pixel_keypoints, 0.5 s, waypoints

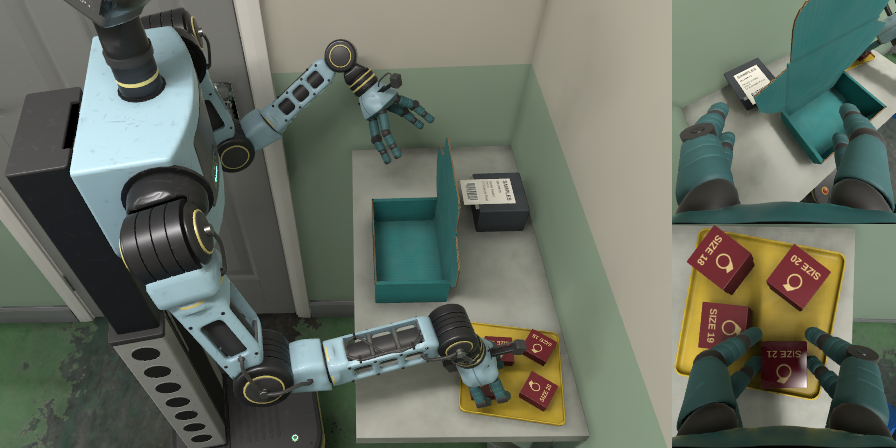R 291 292 1063, 48 55 69, 2 77 -63, 44, tips 19 -30 132, 19 30 131, -19 32 131, -19 -33 131. L 154 -185 1224, 65 74 18, -59 64 -49, 112, tips 19 66 131, 19 -66 131, -19 -66 131, -19 66 131. Base. Camera 1051, -5 -63 -77

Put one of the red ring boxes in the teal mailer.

R618642470637660474644712470t500500500i500501500m500496500r500505500 L535305500554396500586345500t500500500i500500500r500500500 B500500500
